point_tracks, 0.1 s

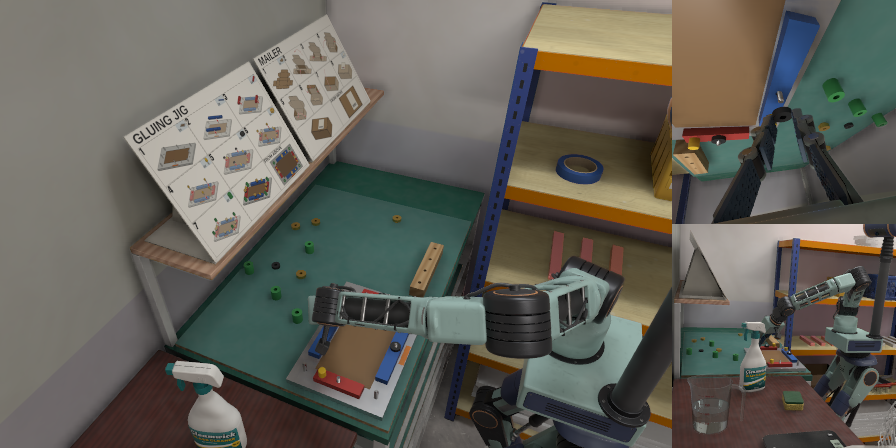R -14 217 1203, -2 21 98, -100 5 -3, 23. Base. Camera 1010, -3 -79 -62
0: (329.6, 309.1, 1.086)
1: (338.1, 310.5, 1.203)
2: (320.6, 311.4, 1.202)
base: (0.000, 0.000, 0.000)

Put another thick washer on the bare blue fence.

0: (329.1, 312.4, 1.086)
1: (333.1, 313.8, 1.204)
2: (325.0, 314.2, 1.203)
